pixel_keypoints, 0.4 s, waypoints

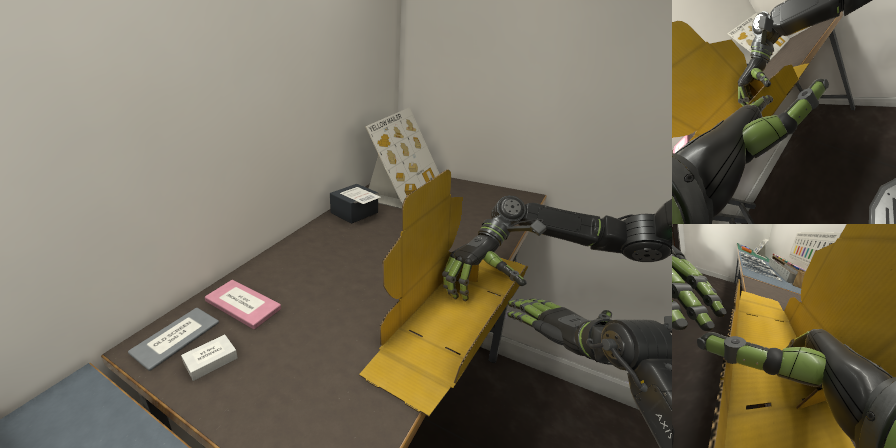R 309 161 926, -10 99 9, -89 -5 -46, 48, tips 115 10 67, 22 67 126, 4 80 125, -11 82 121, -34 59 108. L 412 238 756, 8 74 67, 25 64 -73, 74, tips 109 -59 60, 27 -143 97, 5 -153 102, -19 -149 91, -38 -123 85. Base. Camera 1396, -4 -88 -46

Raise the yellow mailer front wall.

R640533504643608508620609503t492497514i499499500m500500500r499499500l500498501 L737643475736737473700665481t500499498i500500500m500500500r501503505l500500500 B500500500
